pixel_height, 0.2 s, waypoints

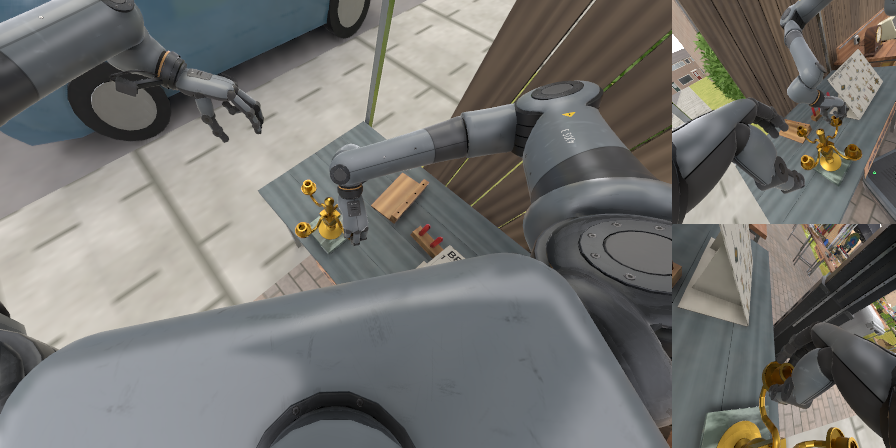R 57 628 260, -6 100 2, 19 3 -98, 34, tips 17 21 124, 26 71 125, 6 72 125, -13 40 66. L -222 388 409, 23 95 -21, -96 20 -19, 67, tips 17 -5 124, 27 -88 125, 6 -88 125, -13 -41 67. Base. Head -11 66. Camera 834, 0 91 41, 100 0 0

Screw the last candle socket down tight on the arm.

R353229207503447498501t500500500i500500500m500500500r500500500 L239130447500500500501t500500500i500500500m500500500r500500500 B500500500
